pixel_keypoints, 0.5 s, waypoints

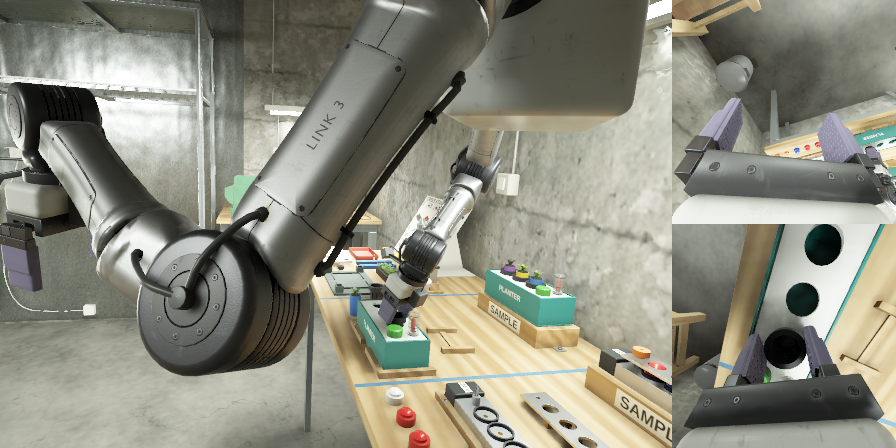R 135 202 958, -29 83 47, 77 -9 63, 48. L -329 48 512, -9 96 27, 32 -23 92, 94. Base. Camera 1345, 4 -98 -18

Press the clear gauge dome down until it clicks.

R577576501548640504566631499 L224412500 B500500500
